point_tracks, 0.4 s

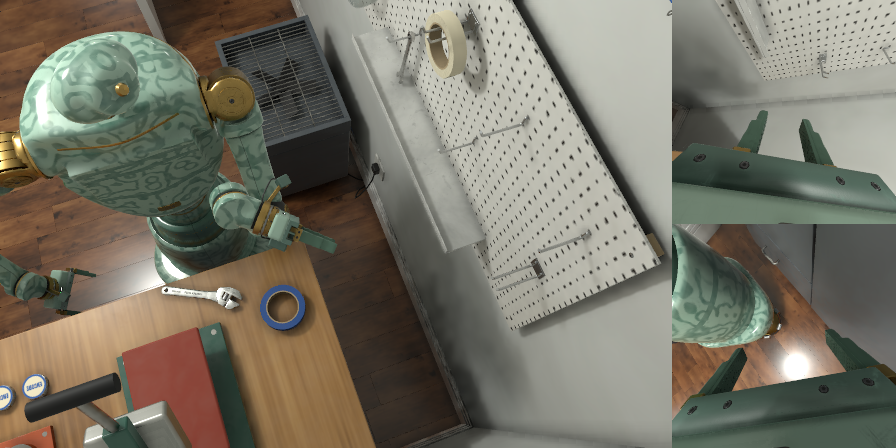R -777 219 1695, 47 24 85, -13 97 -21, 110. L -14 42 1093, 92 37 11, 7 11 -99, 45. Camera 2252, 0 -33 -95
0: (50.8, 287.8, 1.593)
1: (90.5, 272.6, 1.708)
2: (81.3, 314.2, 1.681)
10: (272.3, 221.4, 1.080)
11: (329.0, 246.1, 1.061)
12: (327.1, 241.3, 1.125)

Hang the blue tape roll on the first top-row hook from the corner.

0: (50.8, 287.8, 1.593)
1: (90.4, 272.6, 1.708)
2: (81.2, 314.2, 1.681)
10: (257.6, 231.8, 1.118)
11: (300.3, 274.4, 1.108)
12: (305.5, 260.1, 1.168)
